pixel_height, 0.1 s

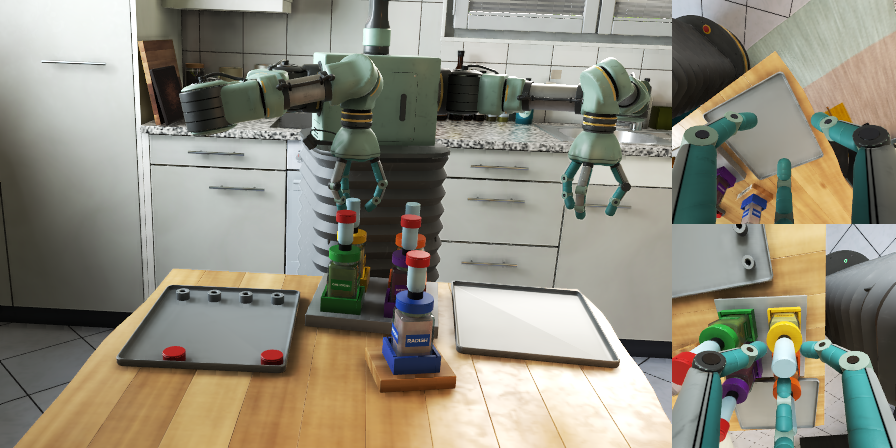R 45 327 1266, 0 100 0, 65 0 76, 45, tips 0 -31 147, 26 15 146, -27 16 147. L 501 316 1254, 0 100 0, 100 0 -9, 69, tips 0 43 147, 37 -21 146, -37 -21 146. Base. Camera 525, 1 28 96, 100 -4 0

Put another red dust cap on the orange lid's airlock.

R348179246501497500501t500500500i501501500m499501500 L586206209500500500501t500500500i501499500m500500500 B500500500
